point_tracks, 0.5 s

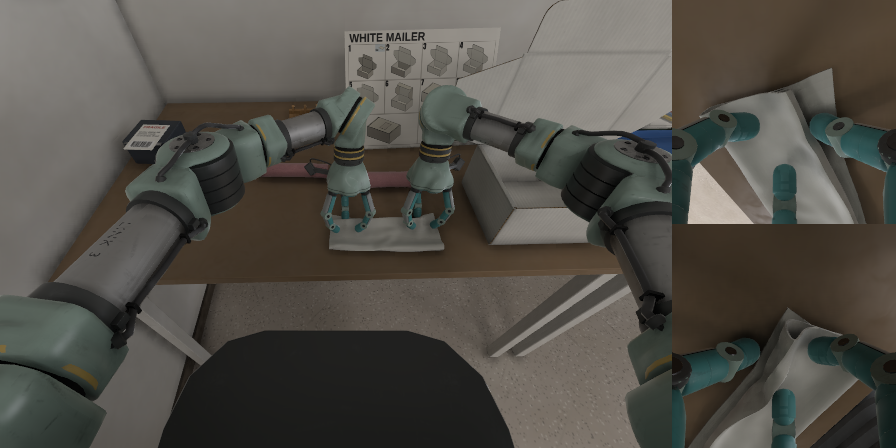R 196 -11 676, 0 82 57, 7 57 -82, 40, tips 0 -28 146, 24 13 146, -25 14 146. L 24 -2 667, 0 83 56, -7 -56 82, 40, tips 0 29 146, 24 -14 146, -24 -13 147. Base. Head 0 50. Camera 535, 0 -64 -77
0: (429.9, 170.1, 0.608)
1: (416.5, 211.5, 0.701)
2: (424.5, 225.8, 0.652)
3: (0.000, -0.028, 0.146)
4: (0.024, 0.013, 0.146)
5: (-0.025, 0.014, 0.146)
10: (347.3, 173.1, 0.600)
11: (344.5, 214.8, 0.692)
12: (347.2, 229.6, 0.643)
13: (0.000, 0.029, 0.146)
14: (0.024, -0.014, 0.146)
15: (-0.024, -0.013, 0.147)
base: (0.000, 0.000, 0.000)
head: (0.001, 0.873)

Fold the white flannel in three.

0: (430.3, 166.5, 0.605)
1: (416.7, 208.5, 0.698)
2: (424.9, 223.0, 0.648)
3: (0.000, -0.029, 0.147)
4: (0.024, 0.014, 0.146)
5: (-0.025, 0.015, 0.147)
10: (347.4, 169.7, 0.597)
11: (344.6, 212.0, 0.689)
12: (347.4, 226.7, 0.639)
13: (0.000, 0.029, 0.147)
15: (-0.025, -0.014, 0.147)
